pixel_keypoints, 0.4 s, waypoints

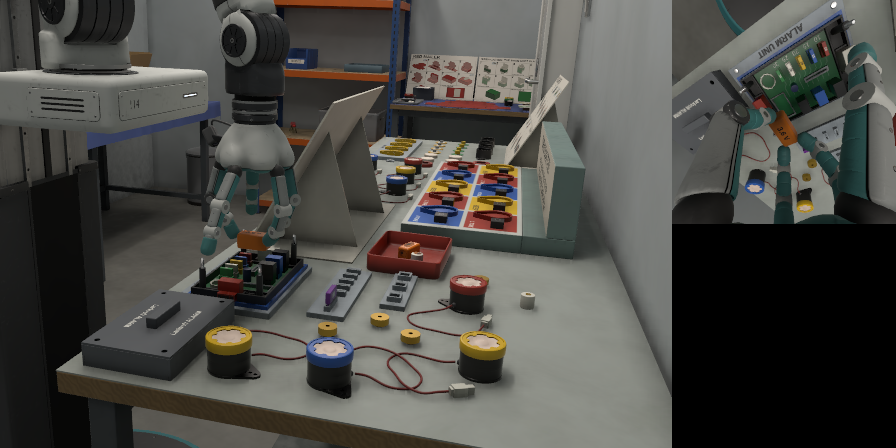R -112 9 909, -3 96 27, 99 7 -14, 41, tips 0 -29 146, 101 -32 139, 15 21 146, -18 24 147, -99 -32 140. Base. Camera 1168, 4 -96 -28

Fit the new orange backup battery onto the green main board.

R418405507402531505434535508t500504499i500500500m497499499r504495498l500500500
